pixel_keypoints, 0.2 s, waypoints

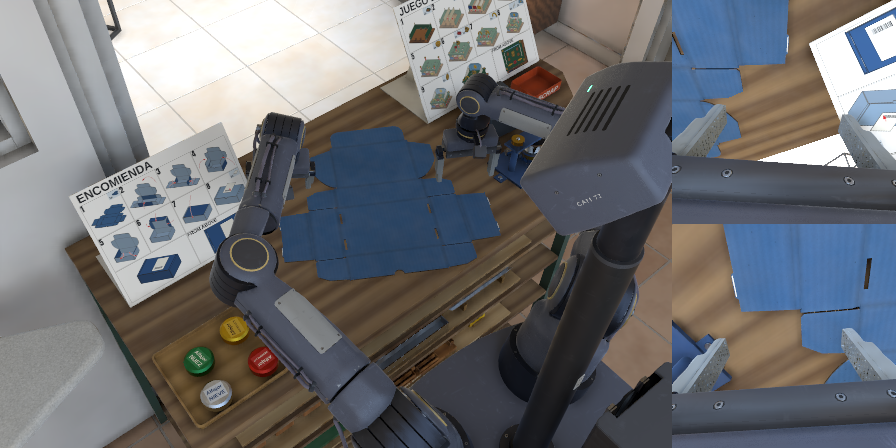R 295 -118 1541, 3 65 76, -99 12 -6, 110. L -120 -88 1441, -10 35 93, -99 2 -11, 110. Base. Camera 1150, -3 -65 -76

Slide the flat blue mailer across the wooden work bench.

R633363499654417500599427499 L458405530429441531487433527 B500500500
